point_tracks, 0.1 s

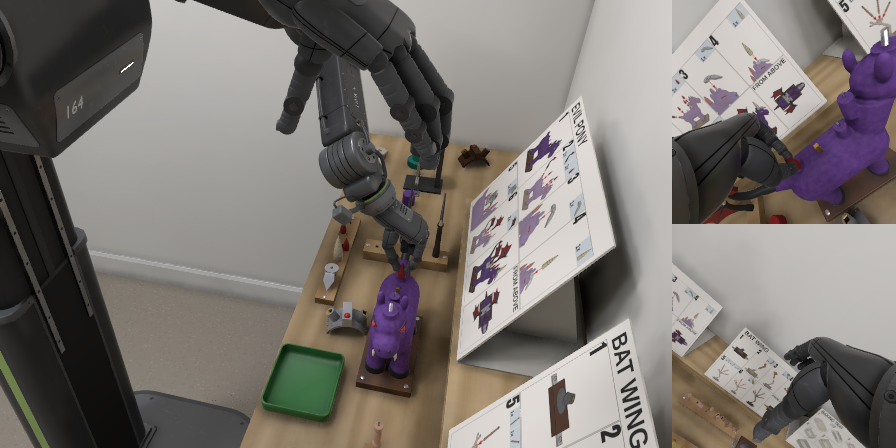R 15 -63 395, -2 79 62, 97 16 -17, 81, tips 13 -10 103, 18 89 104, 3 90 105, -11 90 102, -24 88 86. L 109 69 945, -1 81 59, -97 -14 18, 0, tips 13 -29 104, 14 -46 105, 6 -38 53, -8 -36 48, -18 -35 43. Base. Camera 796, 2 -79 -62
0: (366.4, -64.9, 0.321)
1: (285.8, 119.5, 0.403)
2: (431.8, 139.1, 0.386)
3: (0.013, -0.010, 0.103)
4: (0.018, 0.089, 0.104)
5: (0.003, 0.090, 0.105)
6: (-0.011, 0.090, 0.102)
7: (-0.024, 0.088, 0.086)
10: (408.7, 203.9, 0.875)
11: (396.6, 264.6, 0.947)
12: (408.9, 266.5, 0.943)
13: (0.013, -0.029, 0.104)
14: (0.014, -0.046, 0.105)
15: (0.006, -0.038, 0.053)
16: (-0.008, -0.036, 0.048)
17: (-0.018, -0.035, 0.043)
base: (0.000, 0.000, 0.000)

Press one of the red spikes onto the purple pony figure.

0: (365.7, -64.8, 0.321)
1: (285.2, 119.5, 0.403)
2: (431.2, 139.1, 0.386)
10: (408.5, 202.6, 0.874)
11: (396.5, 263.5, 0.946)
12: (408.8, 265.4, 0.942)
13: (0.013, -0.032, 0.103)
14: (0.014, -0.043, 0.104)
